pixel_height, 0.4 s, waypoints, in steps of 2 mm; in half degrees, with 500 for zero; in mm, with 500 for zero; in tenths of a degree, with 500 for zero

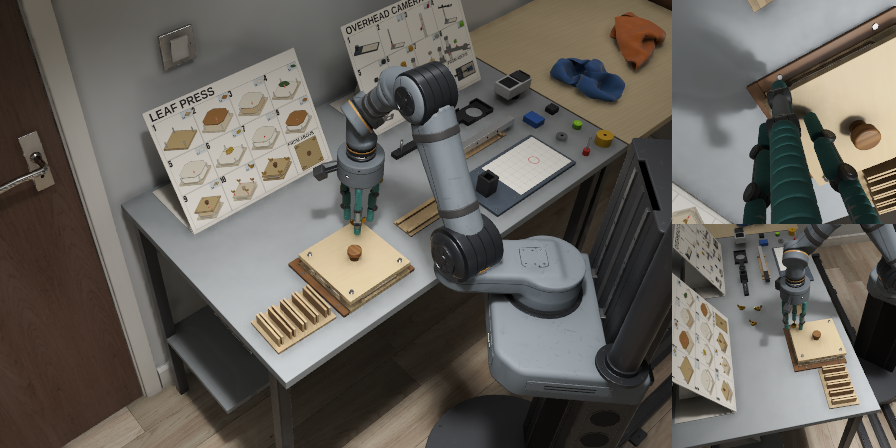R 60 1195 1203, 0 100 1, 82 0 -57, 44. Base. Camera 2057, 1 71 71, 100 -1 0

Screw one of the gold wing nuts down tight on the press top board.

R357219431499399499500 B500500500
